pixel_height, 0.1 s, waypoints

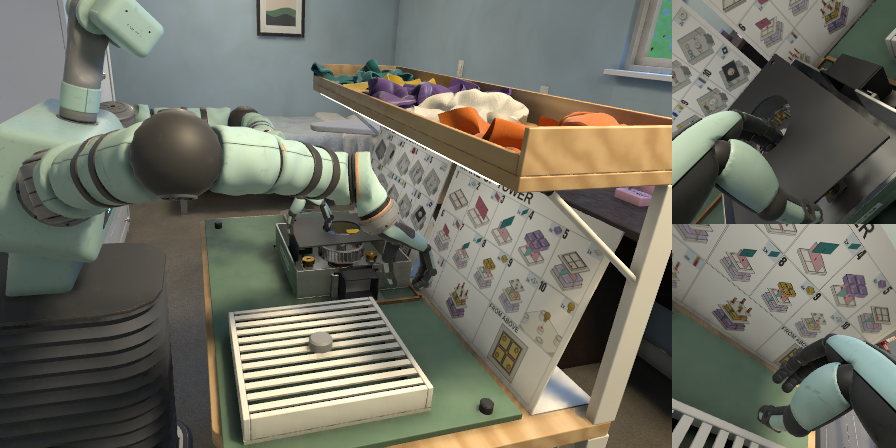R 130 375 698, 0 100 0, 100 0 2, 25, tips 13 21 104, 18 58 105, 3 59 105. L -43 403 961, -5 100 -1, -97 -5 -26, 62, tips 12 -1 104, 18 -76 105, 4 -76 105. Base. Camera 521, 2 37 93, 100 -4 0

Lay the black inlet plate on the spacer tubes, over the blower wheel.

R404280145500500500499t500501500i500500500m500500500 L307230118500500500485t501491500i499506500m500503500 B500500500
